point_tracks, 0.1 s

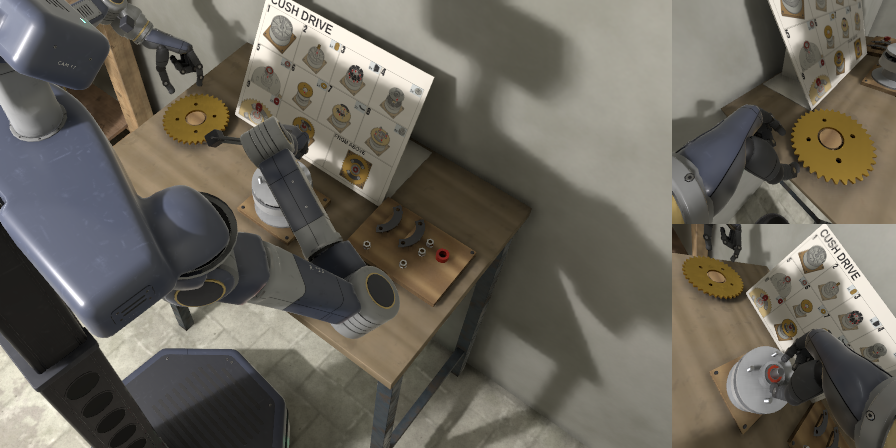R -109 -111 1393, 0 56 83, 15 -82 55, 23, tips 15 20 125, 15 73 125, 6 43 74, -10 42 65, -22 40 58. L -349 -323 1645, 19 89 42, -94 29 -20, 32, tips 15 -14 124, 15 -79 125, 6 -44 74, -10 -40 66, -22 -39 60. Base. Camera 1226, 0 -56 -83
0: (274.8, 125.0, 1.293)
1: (277.2, 174.8, 1.381)
2: (281.5, 157.7, 1.405)
3: (0.015, 0.020, 0.125)
4: (0.015, 0.073, 0.125)
5: (0.006, 0.043, 0.074)
6: (-0.010, 0.042, 0.065)
7: (-0.022, 0.040, 0.058)
10: (169.1, 31.4, 1.594)
11: (173.0, 86.1, 1.640)
12: (194.9, 80.4, 1.650)
13: (0.015, -0.014, 0.124)
14: (0.015, -0.079, 0.125)
15: (0.006, -0.044, 0.074)
16: (-0.010, -0.040, 0.066)
17: (-0.022, -0.039, 0.060)
base: (0.000, 0.000, 0.000)

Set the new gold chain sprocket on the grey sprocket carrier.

0: (274.8, 125.0, 1.293)
1: (277.6, 173.2, 1.383)
2: (281.1, 159.3, 1.403)
3: (0.015, 0.024, 0.124)
4: (0.015, 0.070, 0.124)
5: (0.006, 0.044, 0.074)
6: (-0.010, 0.041, 0.066)
7: (-0.021, 0.039, 0.060)
10: (169.1, 31.4, 1.594)
11: (172.9, 86.1, 1.640)
12: (195.0, 80.4, 1.650)
13: (0.015, -0.015, 0.124)
17: (-0.021, -0.039, 0.060)
